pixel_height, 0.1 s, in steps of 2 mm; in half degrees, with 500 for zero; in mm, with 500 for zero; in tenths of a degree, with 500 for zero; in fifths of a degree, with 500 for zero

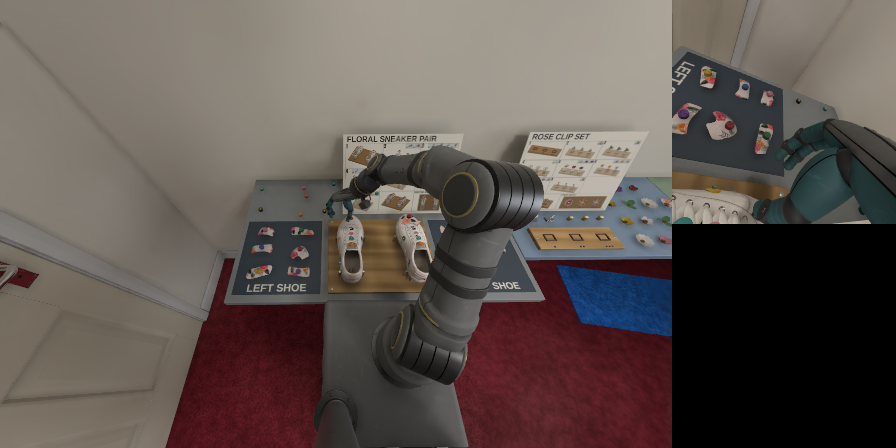R 13 586 426, -2 97 -24, -89 9 44, 42, tips 12 12 104, 20 67 105, 5 67 105. Base. Head 0 56. Camera 1536, 0 83 56, 100 0 0

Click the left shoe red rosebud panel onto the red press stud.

R315223463502463508501t500500500i500500500m500500500 B500500500
